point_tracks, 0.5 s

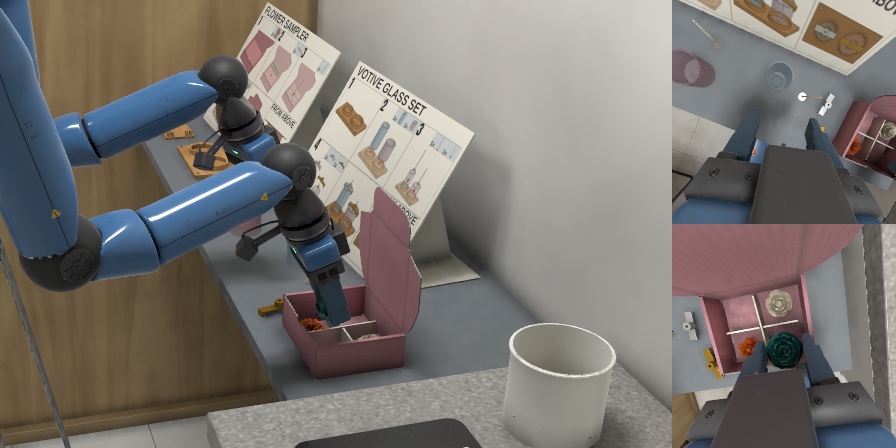R -5 115 1588, 26 83 50, 33 41 -85, 49. L -106 -39 1812, 29 80 53, 57 30 -77, 63. Base. Camera 848, 5 -91 -41
0: (308.2, 234.6, 1.529)
1: (323.6, 293.1, 1.618)
2: (339.3, 315.9, 1.559)
10: (244.8, 136.3, 1.749)
11: (283.1, 206.0, 1.780)
12: (256.2, 191.6, 1.844)
base: (0.000, 0.000, 0.000)

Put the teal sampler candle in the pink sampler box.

0: (307.9, 237.3, 1.533)
1: (322.5, 296.8, 1.620)
2: (338.0, 318.6, 1.563)
10: (240.4, 113.5, 1.872)
11: (279.7, 173.4, 1.922)
12: (247.7, 160.7, 1.975)
